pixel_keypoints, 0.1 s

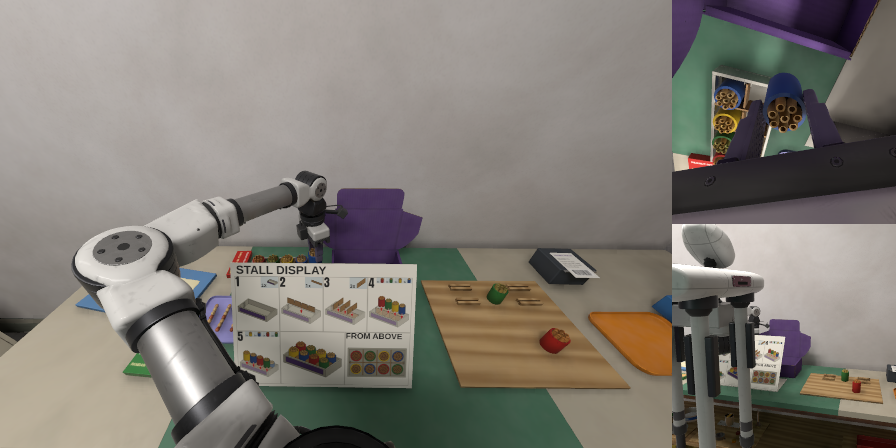R -62 88 683, 0 81 58, 48 51 -72, 38. Base. Camera 1481, 0 -81 -58

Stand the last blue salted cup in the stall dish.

R456491513457532505464545518 B500500500
